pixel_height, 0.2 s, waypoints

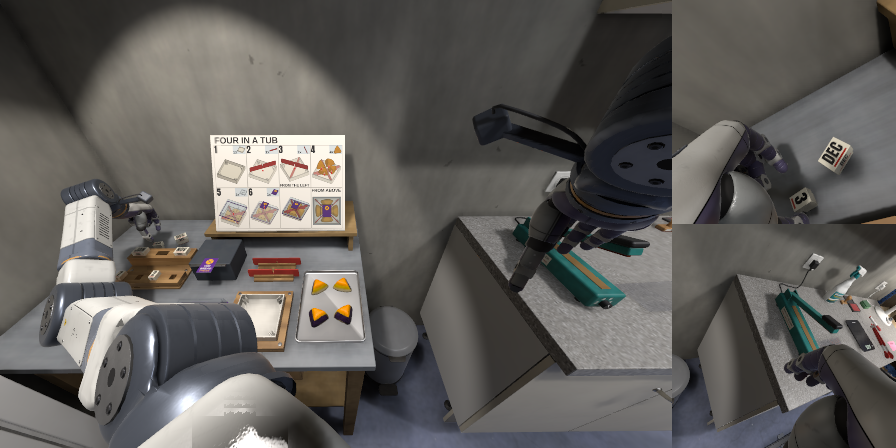R 264 218 216, 0 100 0, 73 0 68, 96, tips 15 -12 123, 21 106 124, 4 106 125, -13 107 122, -28 104 102. L -608 468 583, 0 100 -1, 22 -1 -98, 27, tips 15 -17 124, 15 -76 125, 6 -43 74, -10 -40 66, -21 -39 60. Base. Camera 549, 0 60 80, 100 0 0

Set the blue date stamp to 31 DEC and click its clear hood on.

R530258331 L152234067501499501501t500501500i500500500m500500500r500500500l501500500 B500500500
